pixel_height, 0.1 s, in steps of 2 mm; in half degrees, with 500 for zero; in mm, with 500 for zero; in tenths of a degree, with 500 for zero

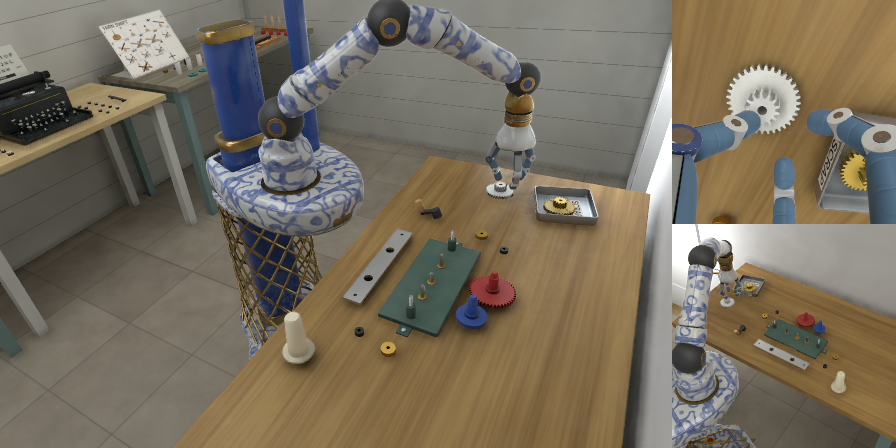R 392 613 1040, 2 100 -1, 81 -2 -59, 43, tips 0 -30 147, 25 14 147, -26 15 147. Base. Camera 1504, -5 57 82, 100 8 0

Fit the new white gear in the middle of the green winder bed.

R503176444501491502501t500500500i499500500m500500500 B500500500
